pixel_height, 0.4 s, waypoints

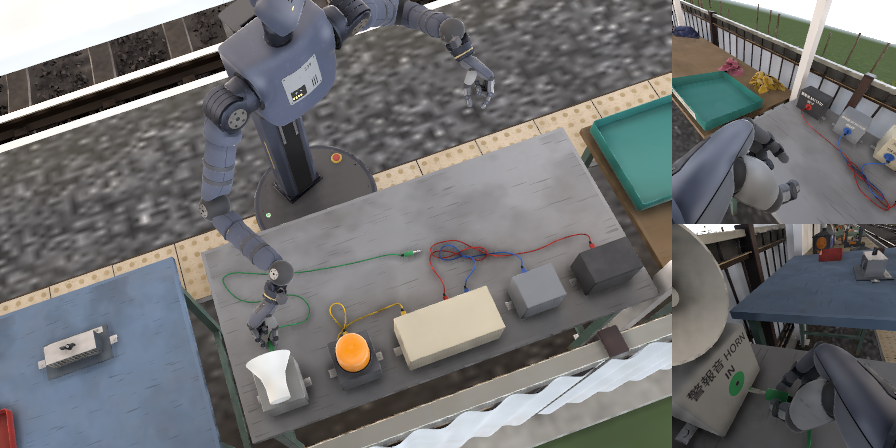R -357 1880 461, 22 73 -64, -94 0 -33, 3, tips 16 33 124, 16 58 126, 7 45 64, -10 43 57, -22 42 52. L 273 1667 1114, -16 67 -73, -98 0 21, 13, tips 15 -27 124, 15 -67 125, 7 -44 74, -10 -40 66, -21 -39 60. Base. Camera 1930, -8 91 40, 100 9 0

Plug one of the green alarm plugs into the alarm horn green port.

R269344048500500500497t500509498i501491497m500500500r500500499l500500500 L476102263500500500499t500500500i499499500m500500500r500500499l500500500
